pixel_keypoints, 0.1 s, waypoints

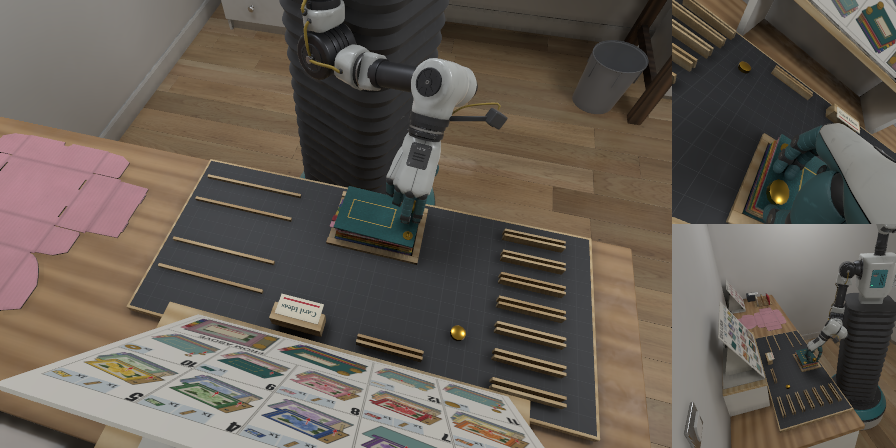R 148 -33 787, 3 53 84, -36 79 -49, 33, tips 15 23 124, 24 70 125, 6 71 125, -10 40 66, -21 39 59. Base. Camera 725, -3 -53 -85

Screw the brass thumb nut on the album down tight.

R588410503574456504582489501t500500500i500501500m500500500r500501500l501500500 B500500500
